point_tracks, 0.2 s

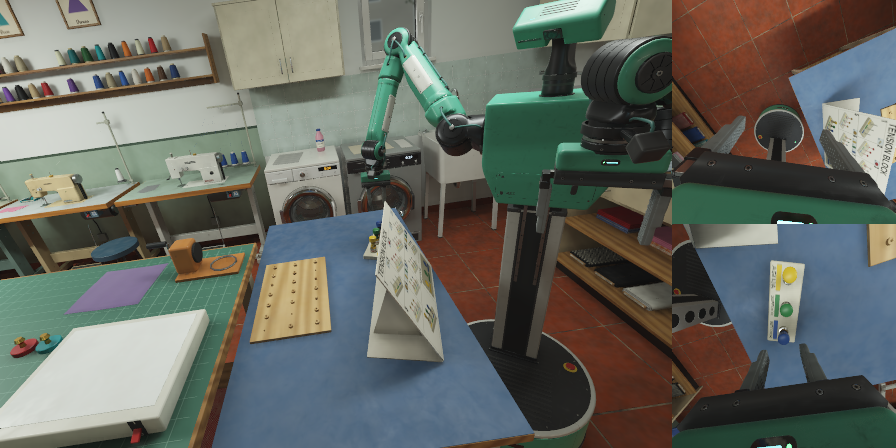R 165 -90 1292, 12 89 44, -99 9 10, 45. L 370 7 469, 13 89 44, -86 -12 50, 110. Base. Camera 1511, -12 -89 -44
0: (374.0, 172.0, 1.239)
1: (384.2, 199.8, 1.289)
2: (368.0, 201.3, 1.295)
10: (609.4, 145.9, 0.416)
11: (536.9, 222.4, 0.501)
12: (649.2, 234.1, 0.436)
base: (0.000, 0.000, 0.000)

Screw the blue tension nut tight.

0: (373.2, 171.1, 1.235)
1: (383.5, 199.0, 1.285)
2: (367.3, 200.7, 1.291)
10: (609.4, 147.1, 0.415)
11: (536.7, 223.4, 0.500)
12: (649.1, 235.3, 0.435)
